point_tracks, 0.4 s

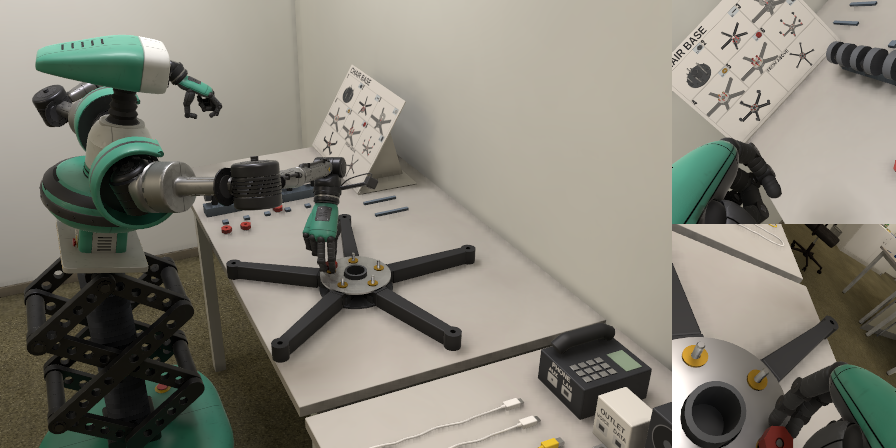R -12 90 1757, 5 89 44, -21 44 -87, 27, tips 15 26 124, 25 68 126, 6 67 125, -10 43 56, -22 42 51. L -402 -320 2309, 4 88 47, -99 9 -8, 21, tips 17 -22 107, 17 -72 108, 7 -44 75, -9 -40 66, -22 -39 60. Base. Camera 954, -3 -89 -46
0: (326.6, 215.3, 1.704)
1: (331.9, 257.1, 1.778)
2: (327.4, 266.9, 1.737)
3: (0.015, 0.026, 0.124)
4: (0.025, 0.068, 0.126)
5: (0.006, 0.067, 0.125)
6: (-0.010, 0.043, 0.056)
7: (-0.022, 0.042, 0.051)
10: (197.9, 79.7, 2.253)
11: (196.0, 118.5, 2.308)
12: (209.6, 117.4, 2.311)
13: (0.017, -0.022, 0.107)
14: (0.017, -0.072, 0.108)
15: (0.007, -0.044, 0.075)
16: (-0.009, -0.040, 0.066)
17: (-0.022, -0.039, 0.060)
base: (0.000, 0.000, 0.000)

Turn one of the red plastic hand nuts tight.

0: (326.7, 215.4, 1.704)
1: (332.3, 256.2, 1.781)
2: (327.0, 268.0, 1.733)
3: (0.015, 0.021, 0.124)
4: (0.023, 0.072, 0.126)
5: (0.006, 0.072, 0.125)
6: (-0.010, 0.041, 0.064)
7: (-0.021, 0.040, 0.057)
10: (197.8, 79.7, 2.253)
11: (195.9, 118.4, 2.308)
12: (209.5, 117.4, 2.311)
13: (0.016, -0.022, 0.107)
14: (0.017, -0.071, 0.108)
15: (0.006, -0.044, 0.075)
16: (-0.010, -0.040, 0.065)
17: (-0.021, -0.039, 0.059)
